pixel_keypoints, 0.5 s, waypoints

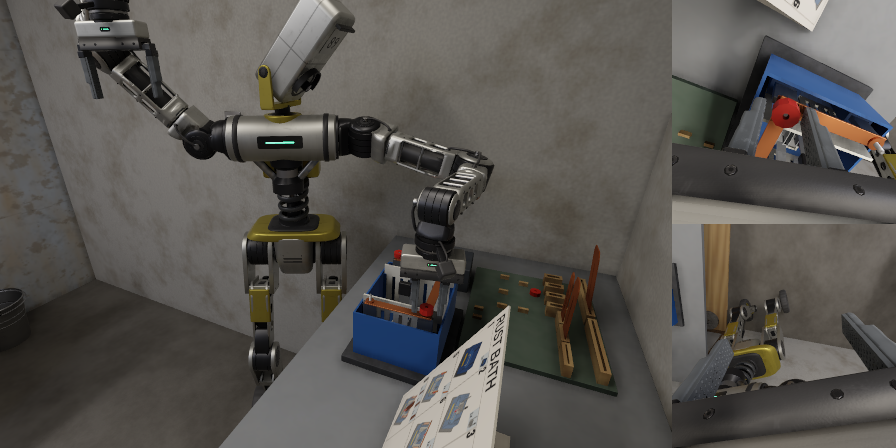R -409 -259 714, 2 92 39, -100 0 4, 110. L 178 160 708, 1 91 40, -97 -9 23, 37. Base. Camera 601, -2 -92 -39

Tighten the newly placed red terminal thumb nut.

R276198500 L596540500576625483604619515 B500500500
